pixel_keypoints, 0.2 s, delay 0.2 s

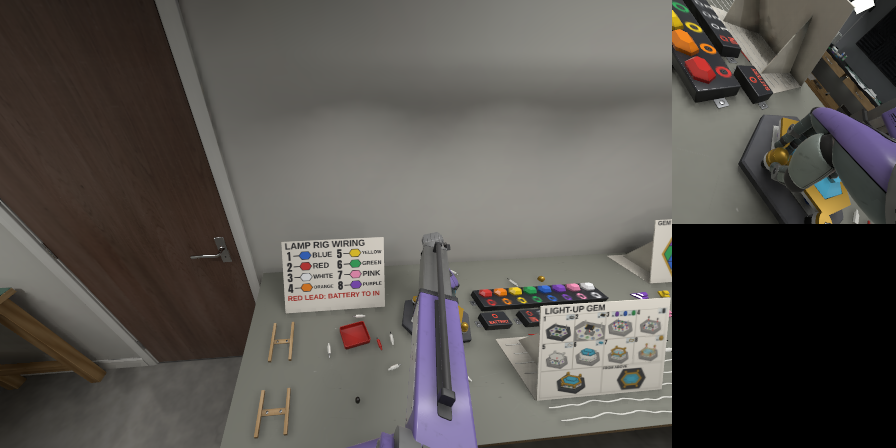R 448 286 927, 0 82 57, 46 51 -73, 18, tips 15 30 122, 24 63 123, 5 64 123, -8 28 64, -17 31 56. Base. Camera 1703, 0 -82 -57

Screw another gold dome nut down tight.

R615571499600598491613603507t499498500i500502500m500502500r500500499l501500501 B500500500
